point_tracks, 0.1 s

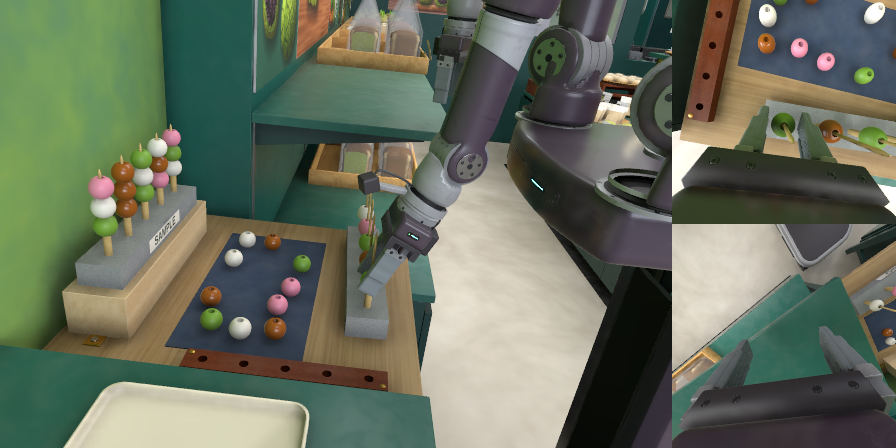R 245 -283 1112, -9 90 42, -50 32 -80, 94. L 50 80 769, -52 77 37, 3 -41 91, 42. Base. Camera 450, 9 -90 -42
0: (457.7, 35.2, 1.061)
1: (455.3, 90.4, 1.157)
2: (438.5, 96.6, 1.066)
10: (413.6, 213.9, 0.725)
11: (367.4, 266.0, 0.797)
12: (368.8, 286.9, 0.741)
base: (0.000, 0.000, 0.000)

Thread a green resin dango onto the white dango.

0: (457.7, 35.2, 1.061)
1: (455.2, 90.4, 1.157)
2: (438.4, 96.7, 1.066)
10: (400.1, 200.2, 0.718)
11: (354.7, 254.1, 0.790)
12: (355.2, 274.2, 0.734)
